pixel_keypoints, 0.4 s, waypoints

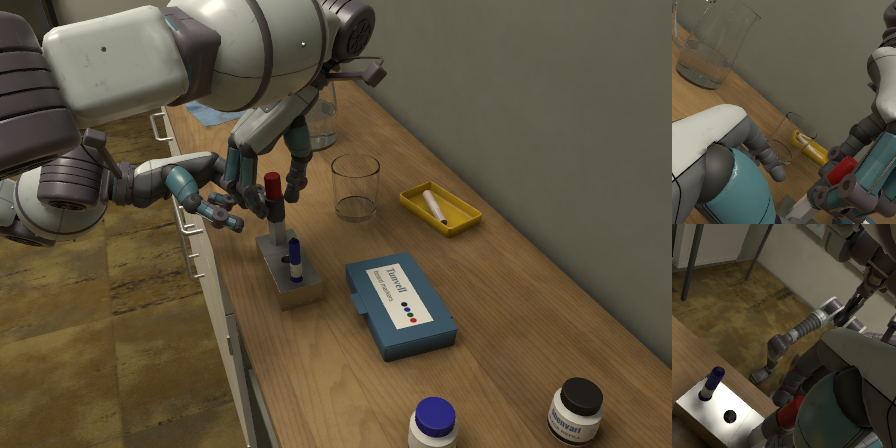R -88 -39 815, 1 81 59, -86 31 -41, 32, tips 21 32 153, 33 84 154, 9 84 154. L -136 -21 854, 83 54 -14, -46 52 -72, 27, tips 22 -25 153, 22 -91 154, 9 -54 93. Base. Camera 556, -2 -81 -58

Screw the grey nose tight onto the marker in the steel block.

R430342501442443514432474484t500500500i500500500m500500500 L347414501399490499418465503t500500500i500500500m500500500 B500500500
